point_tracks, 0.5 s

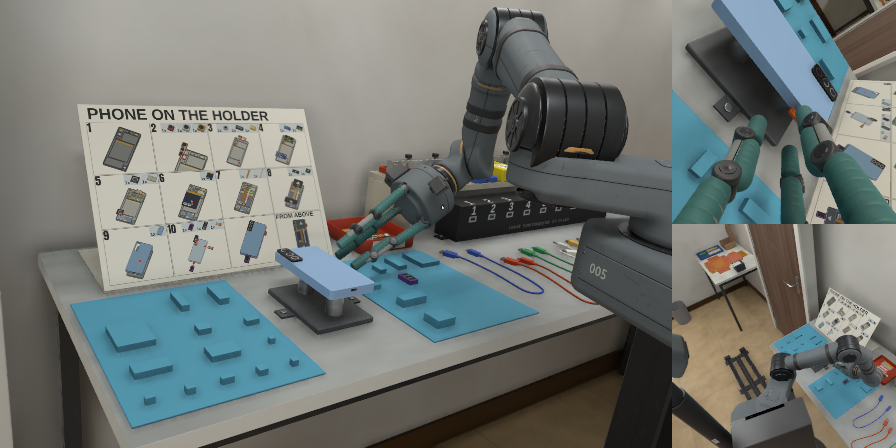R 22 46 955, -76 55 -33, -27 -74 -61, 33. Base. Camera 390, 10 -95 -30
0: (400.9, 211.1, 0.995)
1: (352.2, 262.3, 0.971)
2: (343.9, 239.3, 0.939)
base: (0.000, 0.000, 0.000)

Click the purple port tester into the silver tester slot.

0: (413.9, 199.8, 0.984)
1: (374.1, 259.7, 0.997)
2: (371.5, 254.0, 0.946)
